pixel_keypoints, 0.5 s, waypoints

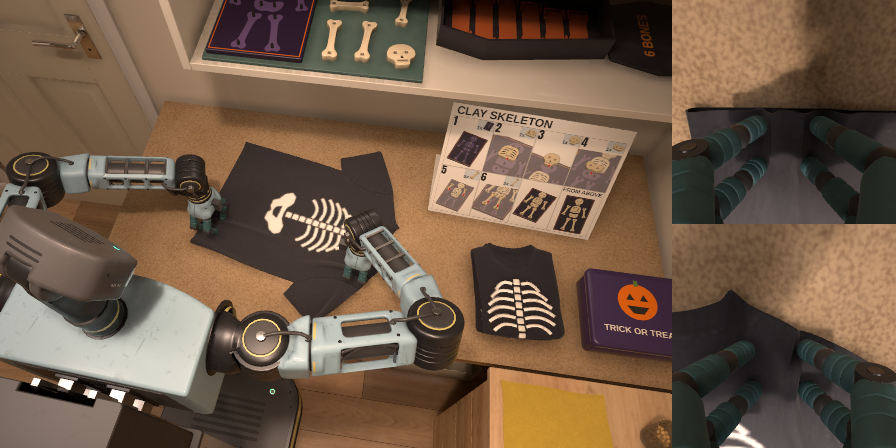R 58 113 1243, 0 47 88, -34 83 -45, 31, tips 19 -29 131, 19 18 131, -19 19 131, -19 -26 132. L -327 -7 1308, 0 48 88, 34 -83 45, 31, tips 19 27 131, 19 -20 131, -19 -21 132, -19 22 132. Base. Camera 1164, 0 -47 -88

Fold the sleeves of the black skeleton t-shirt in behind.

R524535503524556501520577504t500500500i500492499m500490499r500502500 L365460503380485501373505504t500499500i500508500m500510499r500498499
